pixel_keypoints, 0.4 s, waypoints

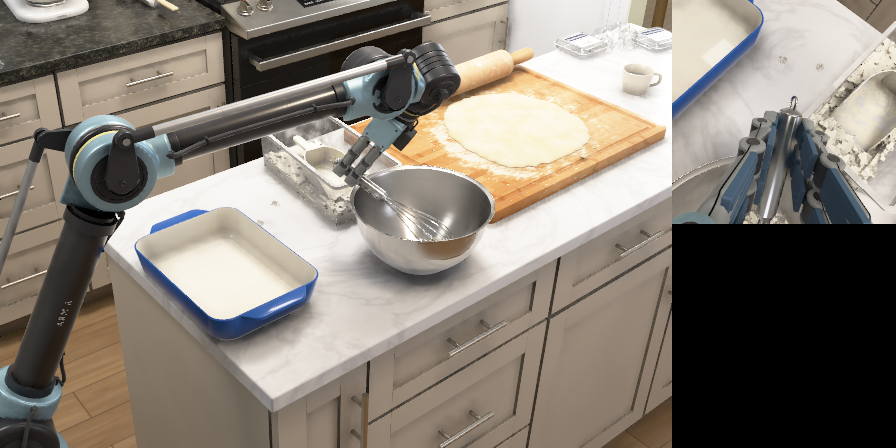R 29 -102 1698, -51 58 64, 40 -50 77, 20. Camera 1005, 1 -84 -55

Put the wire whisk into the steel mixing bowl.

R550352500507427493522403506
